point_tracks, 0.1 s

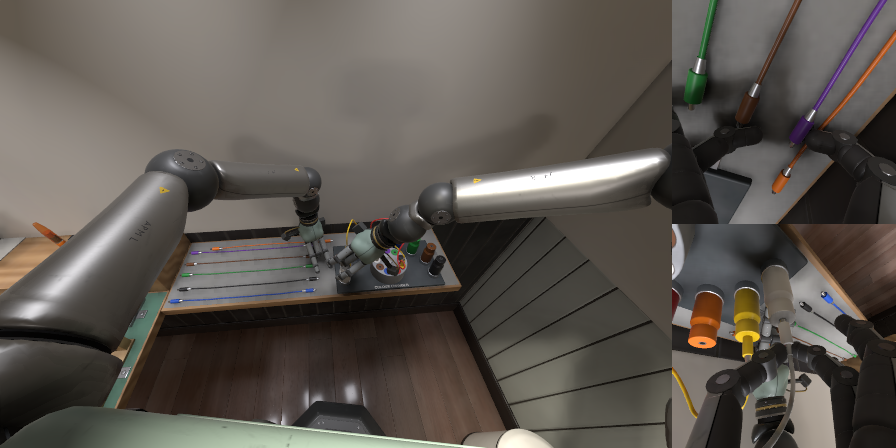R 30 93 645, -49 40 77, -57 52 -63, 0, tips 0 -5 144, 23 56 151, 0 12 147, -23 48 150. L -86 88 830, 0 68 73, -45 -65 61, 36, tips 0 28 129, 23 -101 131, 0 -26 130, -23 -102 129. Base. Camera 1513, 0 -69 -72
0: (372.0, 241.5, 0.552)
1: (347.6, 253.8, 0.651)
2: (343.7, 258.1, 0.638)
3: (0.000, -0.005, 0.144)
4: (0.023, 0.056, 0.151)
5: (0.000, 0.012, 0.147)
6: (-0.023, 0.048, 0.150)
10: (308.6, 224.8, 0.742)
11: (308.5, 241.7, 0.847)
12: (314.4, 252.9, 0.813)
13: (0.000, 0.028, 0.129)
14: (0.023, -0.101, 0.131)
15: (0.000, -0.026, 0.130)
16: (-0.023, -0.102, 0.129)
base: (0.000, 0.000, 0.000)

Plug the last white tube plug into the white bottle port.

0: (371.8, 244.1, 0.558)
1: (347.9, 256.1, 0.657)
2: (344.1, 260.5, 0.645)
3: (0.000, 0.014, 0.133)
5: (0.000, -0.023, 0.127)
10: (308.5, 225.1, 0.744)
11: (308.3, 242.1, 0.848)
12: (314.3, 253.3, 0.814)
14: (0.023, -0.104, 0.128)
16: (-0.023, -0.103, 0.129)
